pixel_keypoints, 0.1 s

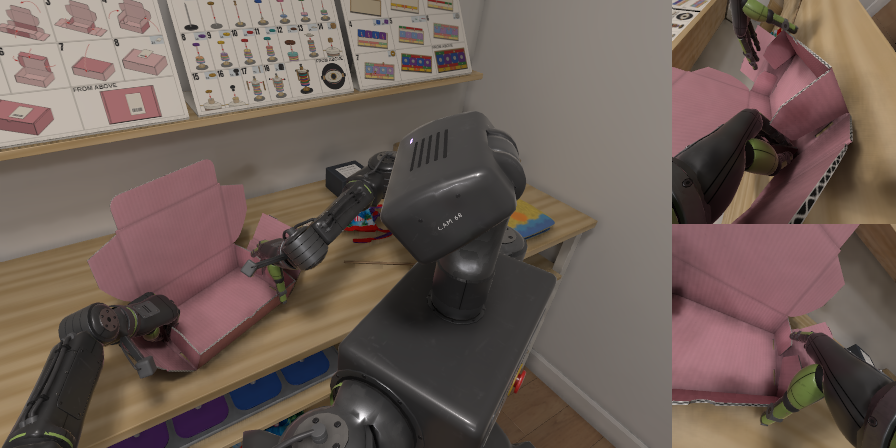R -145 125 947, -12 73 67, -52 -63 59, 96, tips 15 -12 123, 24 128 112, 4 139 114, -15 129 112, -30 108 100. L -356 226 867, -23 58 78, -58 56 -59, 0, tips 13 -41 124, 21 -53 126, 5 -54 125, -12 -56 121, -36 -73 111. Base. Camera 1466, 2 -82 -57

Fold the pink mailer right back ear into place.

R430523506439607503421553506t500500500i500500500m500500500r500500500l499502498 L322627503322671500333658504t504483493i499509497m500505498r500502500l500500500 B500500500
